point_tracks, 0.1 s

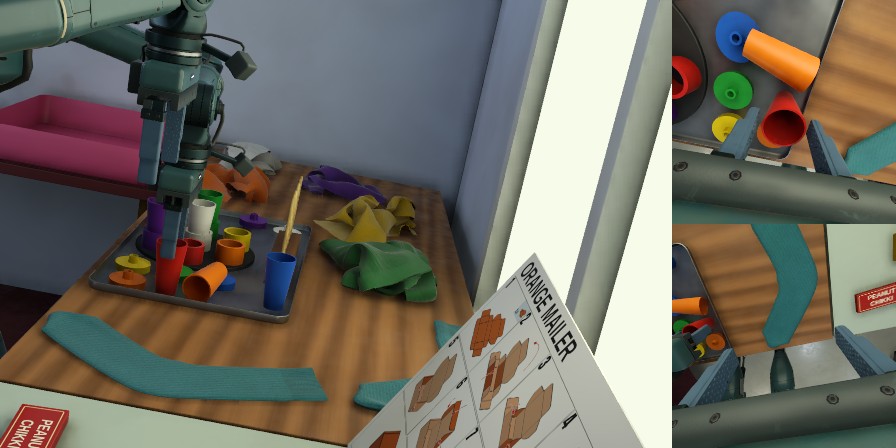R -209 -74 1080, -18 95 27, -4 27 -96, 110. L -240 28 1336, -19 94 27, -2 27 -96, 55. Base. Camera 1292, 18 -95 -27
0: (172.1, 60.2, 1.048)
1: (170.1, 150.5, 1.142)
2: (145.7, 172.7, 1.017)
10: (183.3, 163.6, 1.304)
11: (166.4, 250.0, 1.300)
12: (176.3, 235.1, 1.372)
base: (0.000, 0.000, 0.000)

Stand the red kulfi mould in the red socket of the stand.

0: (172.1, 60.2, 1.048)
1: (170.1, 150.4, 1.143)
2: (145.7, 172.6, 1.017)
10: (183.4, 163.4, 1.304)
11: (167.4, 248.5, 1.307)
12: (175.6, 236.2, 1.366)
